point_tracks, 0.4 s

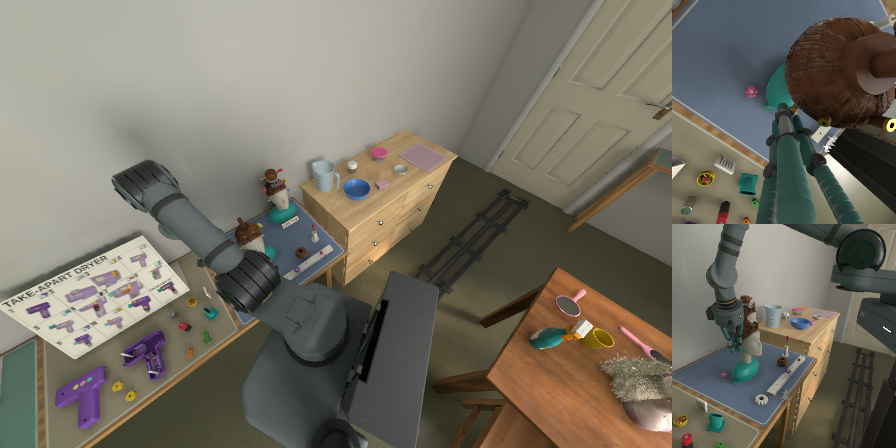R -425 113 947, 19 37 91, 76 -64 11, 17. Base. Camera 977, 0 -61 -79
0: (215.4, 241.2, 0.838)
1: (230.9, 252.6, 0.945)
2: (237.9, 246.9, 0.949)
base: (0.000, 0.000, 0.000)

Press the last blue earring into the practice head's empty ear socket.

0: (219.4, 238.3, 0.841)
1: (233.2, 250.8, 0.946)
2: (238.7, 246.8, 0.951)
